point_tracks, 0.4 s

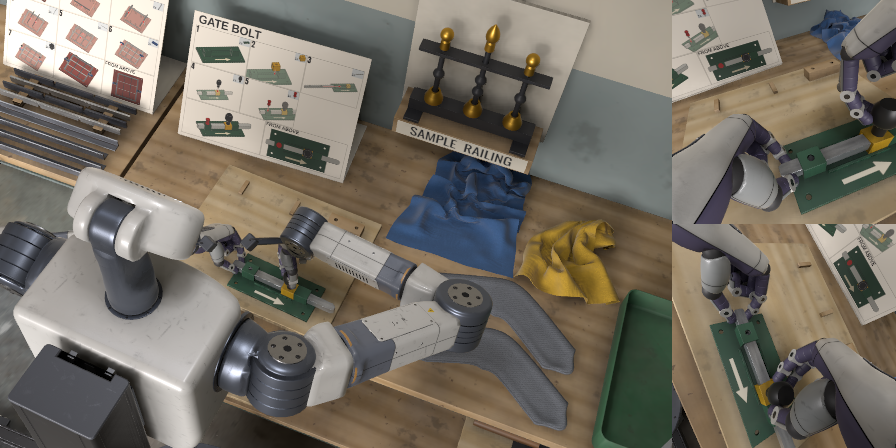R -93 108 1736, -1 80 61, -18 -60 78, 24, tips 14 28 124, 25 66 125, 5 68 125, -10 43 56, -22 42 51. L -211 86 1800, 37 69 62, -45 72 -53, 2, tips 16 -35 123, 17 -60 124, 7 -45 62, -10 -43 56, -22 -41 51. Base. Camera 1565, 6 -58 -82
0: (288.5, 229.4, 1.664)
1: (291.1, 282.7, 1.719)
2: (288.1, 268.8, 1.754)
3: (0.014, 0.028, 0.124)
4: (0.025, 0.066, 0.125)
5: (0.005, 0.068, 0.125)
6: (-0.010, 0.043, 0.056)
7: (-0.022, 0.042, 0.051)
10: (209.8, 224.4, 1.726)
11: (233.2, 267.2, 1.794)
12: (238.5, 259.5, 1.806)
13: (0.016, -0.035, 0.123)
14: (0.017, -0.060, 0.124)
15: (0.007, -0.045, 0.062)
16: (-0.010, -0.043, 0.056)
17: (-0.022, -0.041, 0.051)
base: (0.000, 0.000, 0.000)

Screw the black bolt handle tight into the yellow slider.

0: (300.2, 231.6, 1.661)
1: (285.9, 279.6, 1.724)
2: (292.8, 272.0, 1.746)
3: (0.018, 0.054, 0.115)
4: (0.022, 0.052, 0.121)
5: (0.005, 0.054, 0.120)
6: (-0.011, 0.042, 0.057)
10: (209.6, 224.5, 1.726)
11: (233.1, 266.9, 1.796)
12: (237.9, 260.0, 1.806)
13: (0.020, -0.070, 0.105)
14: (0.022, -0.028, 0.106)
15: (0.007, -0.045, 0.063)
17: (-0.021, -0.041, 0.051)
